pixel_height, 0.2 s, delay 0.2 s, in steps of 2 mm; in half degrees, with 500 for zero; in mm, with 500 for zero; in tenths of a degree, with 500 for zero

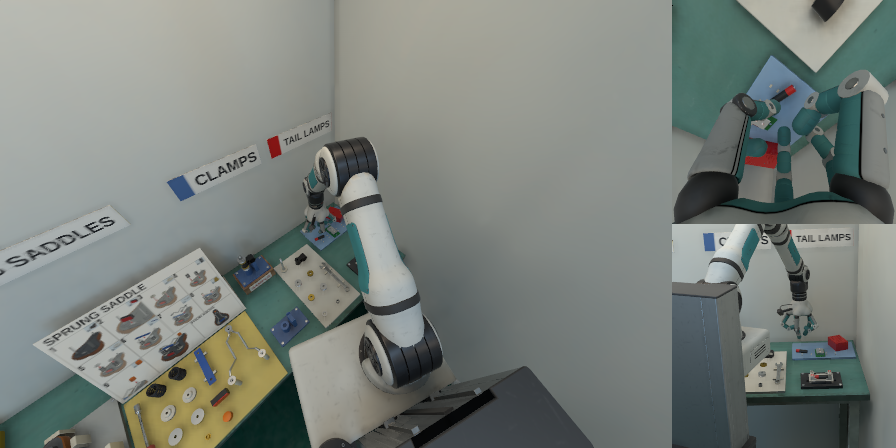R -80 791 649, 0 100 0, -47 0 88, 27, tips 0 -20 147, 26 -9 108, 13 18 147, -13 18 147, -26 -9 109. Base. Camera 1737, 0 76 65, 100 0 0

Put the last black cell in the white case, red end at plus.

R318233449500500500499t500500500i501500500m500500500r500500500l500500500 B500500500
